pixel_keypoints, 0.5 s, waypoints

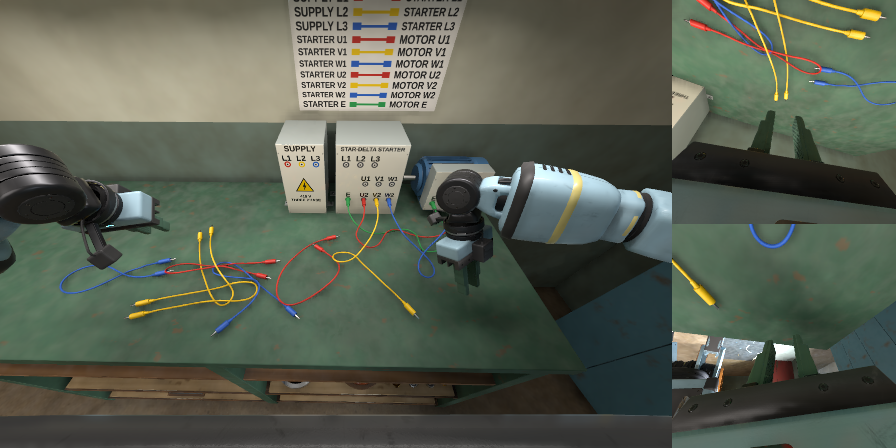R 284 129 480, 26 91 32, 84 -38 38, 26. L -378 6 466, -9 25 96, -98 15 -14, 25. Base. Head 0 46. Camera 1347, 0 -70 -72

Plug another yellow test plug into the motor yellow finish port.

R626515500 L267475500 B499575500
